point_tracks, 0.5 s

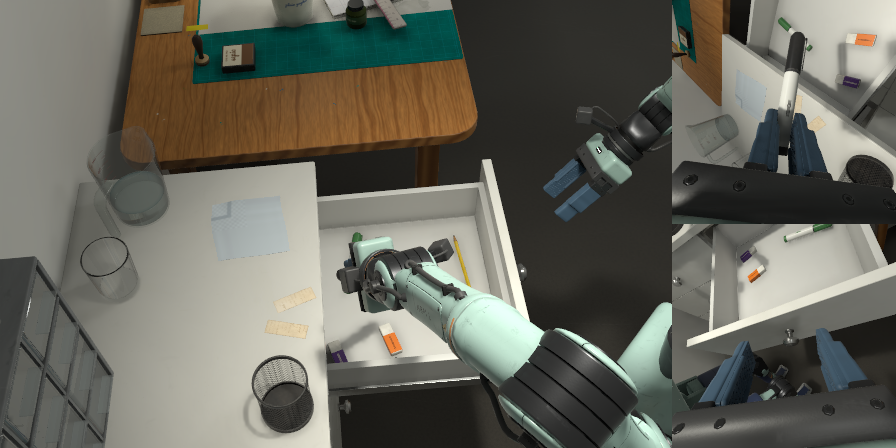R 387 -41 1348, -65 64 42, -4 -57 82, 66. L 30 70 1141, -24 2 97, 19 98 2, 16. Camera 1272, -7 -60 -80
0: (613.4, 152.4, 1.298)
1: (565.2, 213.3, 1.313)
2: (551.7, 186.2, 1.384)
10: (380.2, 274.1, 1.025)
11: (358.0, 282.7, 1.142)
12: (353.4, 258.8, 1.141)

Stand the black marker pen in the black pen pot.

0: (613.6, 152.5, 1.298)
1: (565.4, 213.3, 1.313)
2: (551.9, 186.2, 1.383)
10: (377.0, 308.7, 0.938)
11: (328.0, 322.5, 1.039)
12: (331.4, 308.2, 1.045)
